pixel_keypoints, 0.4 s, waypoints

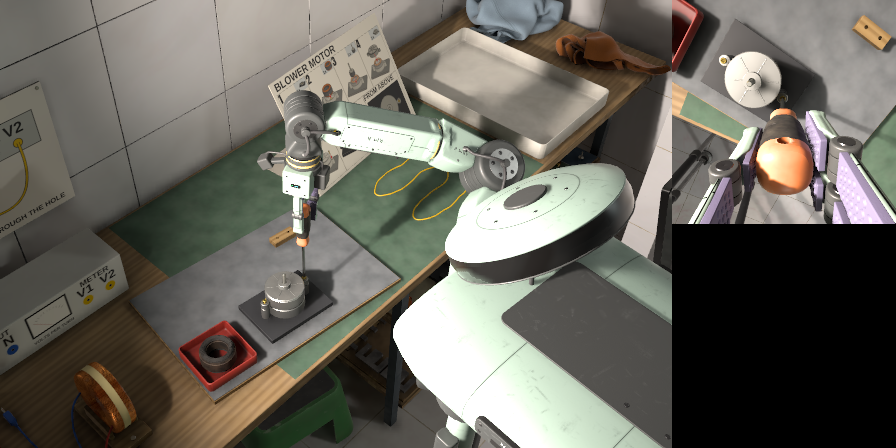R -65 -13 1520, -4 70 72, 28 -68 68, 31. Base. Camera 2148, 0 -72 -70

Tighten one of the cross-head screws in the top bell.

R463423501460492512471489492
